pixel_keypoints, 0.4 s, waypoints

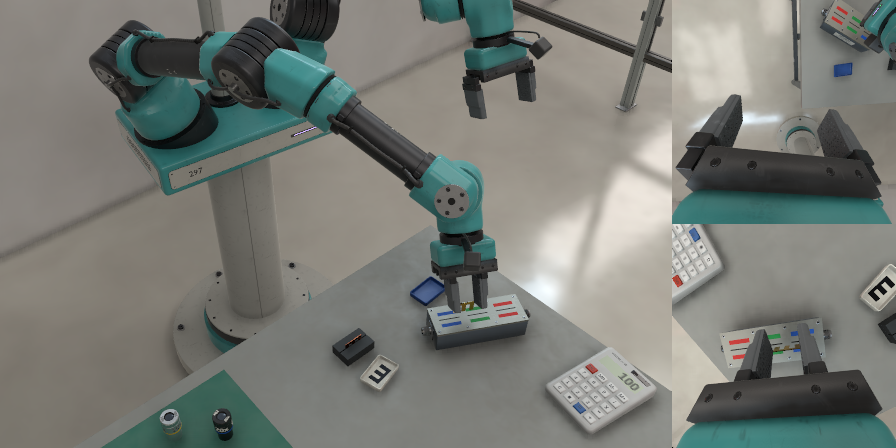R 215 126 1141, 12 97 20, -98 15 -13, 34. L 292 -213 1218, 22 91 36, -89 34 -30, 94. Camera 1704, -2 -75 -66

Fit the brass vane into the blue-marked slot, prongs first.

R609511498621615496609618500
